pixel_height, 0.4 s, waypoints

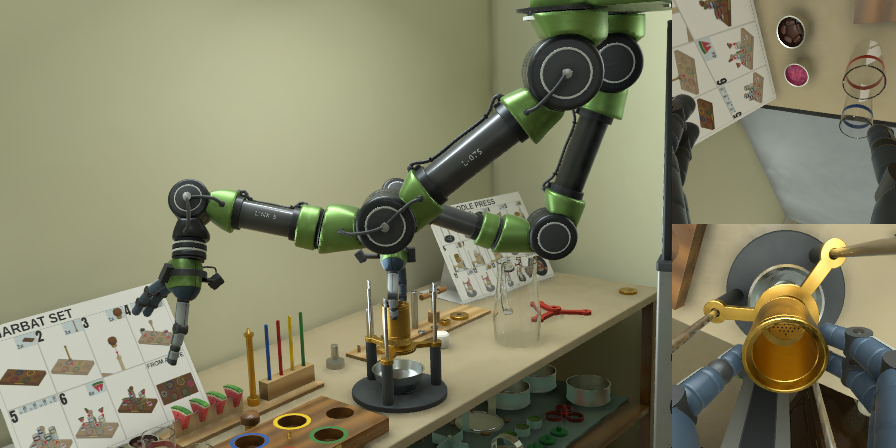R 102 545 1756, 0 100 0, 16 0 99, 51, tips 0 -34 145, 12 34 147, -12 33 147. L -339 469 1437, -48 87 9, 49 35 -80, 126, tips 0 75 145, 12 -74 147, -12 -74 147. Base. Camera 744, -1 20 98, 100 5 0

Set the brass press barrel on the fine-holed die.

R396309194501500502486t500529491i500475494m500476494 L157331275500500500500 B500500500
